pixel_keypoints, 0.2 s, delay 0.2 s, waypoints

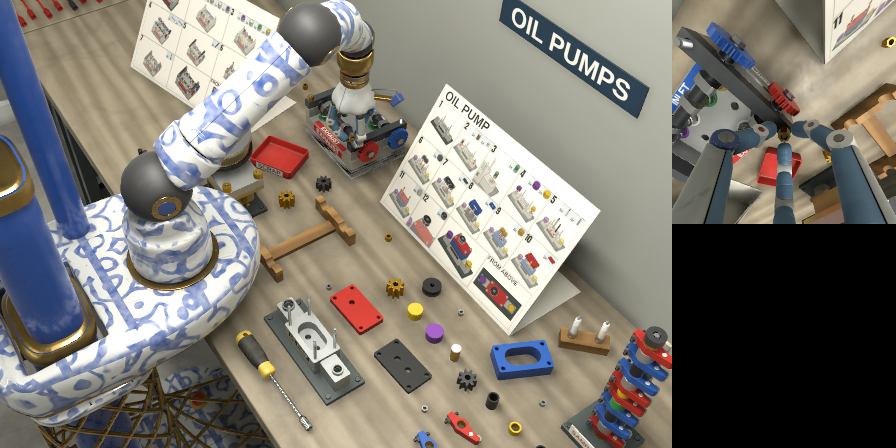R 36 -190 1670, -1 67 74, -65 56 -51, 20, tips 0 -18 147, 16 9 147, -15 9 146. Base. Camera 1236, 1 -67 -74

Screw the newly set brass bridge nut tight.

R517303500520364498512373502t500506500i493496500m505496500 B500499500
